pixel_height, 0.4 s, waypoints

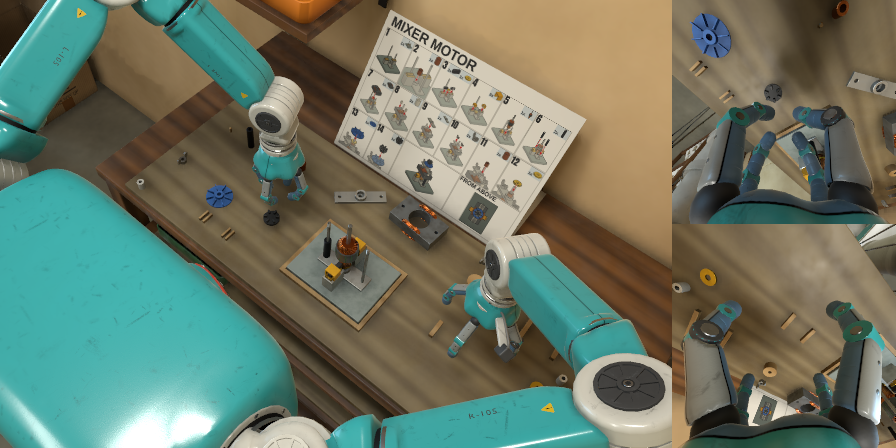R 281 914 406, 0 100 1, -71 0 71, 114, tips 0 -64 123, 64 0 123, 0 64 123, -64 0 123. L -50 913 663, 1 100 0, 48 0 88, 31, tips 0 22 123, 23 0 123, 0 -22 123, -22 0 123. Base. Camera 1034, 5 84 54, 100 -6 0

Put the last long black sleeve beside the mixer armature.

R477325121500500500501t500500500i500500500m500500500r500500500 L248162100501556500499t500500500i500500500m500500500r500500500
